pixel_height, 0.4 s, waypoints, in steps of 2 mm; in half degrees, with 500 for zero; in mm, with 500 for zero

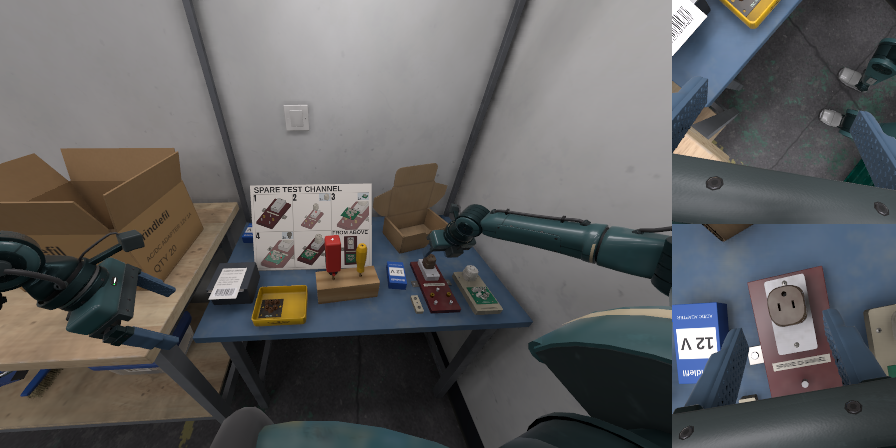R 319 494 520, -2 90 43, 100 0 6, 58. L -306 371 232, 38 89 24, 53 0 -85, 110. Camera 1413, 0 59 81, 100 0 0

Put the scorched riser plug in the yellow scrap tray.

R428259429501501500500 L166313521
